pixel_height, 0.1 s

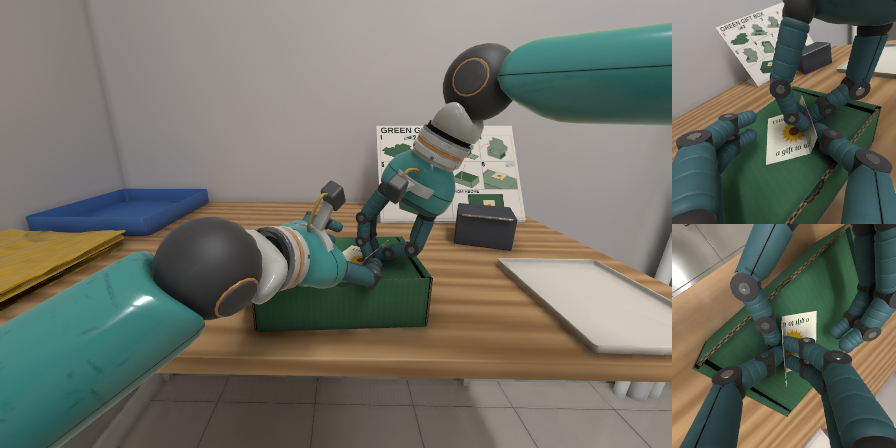R 58 167 390, -39 89 23, -75 -45 48, 0, tips 0 -6 144, 12 5 146, -12 6 146. L 22 163 387, 48 29 83, 74 38 -56, 60, tips 0 39 145, 12 -38 147, -12 -38 147. Base. Head 0 18. Camera 261, 0 31 95, 100 0 0

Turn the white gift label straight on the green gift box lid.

R376250094500500500500t500526483i500477487m500479489 L350249097500500501502t500502500i500500500m500500500 B500500500
